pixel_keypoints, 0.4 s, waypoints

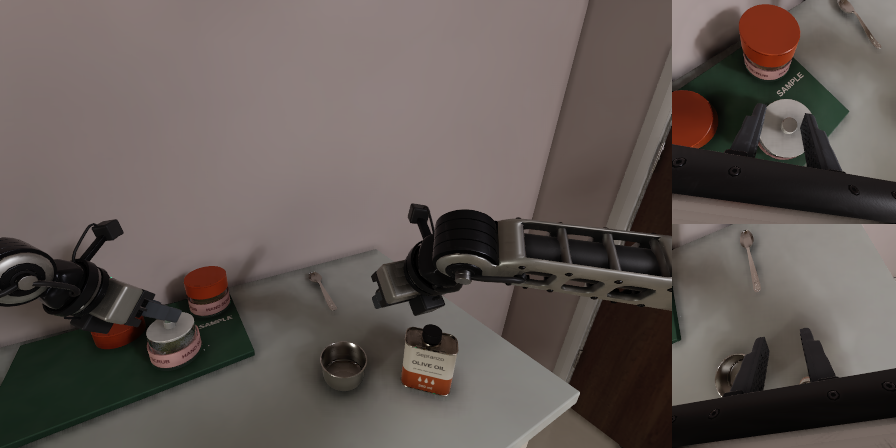R 91 121 509, -22 48 85, 94 -13 32, 36. L -284 141 505, 30 44 85, 90 16 -40, 40. Base. Camera 424, 0 -92 -38

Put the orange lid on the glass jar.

R588571500 L239570568319614567269611538 B500500500
